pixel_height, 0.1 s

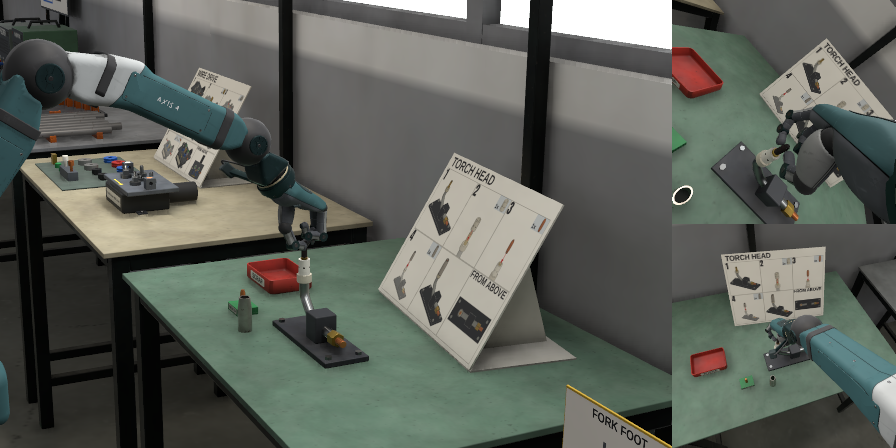R -52 548 1831, 0 100 0, 83 0 55, 0, tips 9 41 104, 27 57 108, 6 44 69. Camera 693, 0 26 97, 100 -1 0

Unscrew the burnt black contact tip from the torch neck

R302252144500500500501t501495500i498504500m500500499
